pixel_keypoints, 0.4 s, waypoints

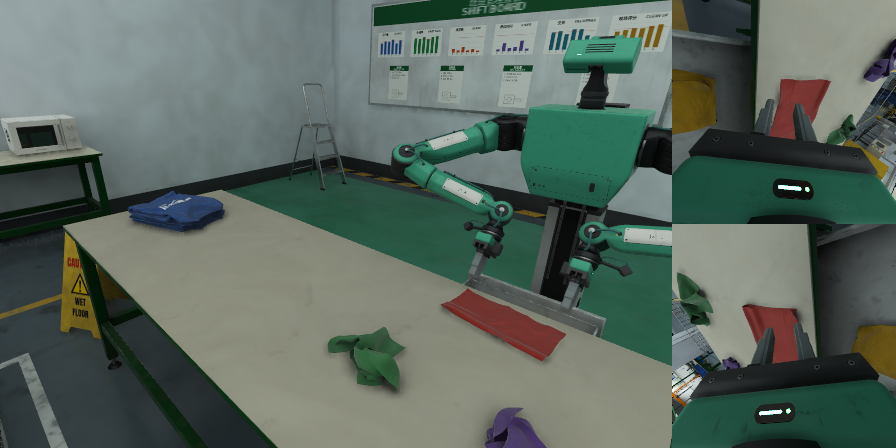R 439 154 1215, -43 90 -8, 58 34 74, 29. L 630 222 1049, -43 90 -8, -57 -34 -75, 29. Base. Camera 1459, 0 -93 -37

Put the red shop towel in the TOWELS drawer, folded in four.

R651513493634563498639567498 L745551493727610499729613499 B500500500
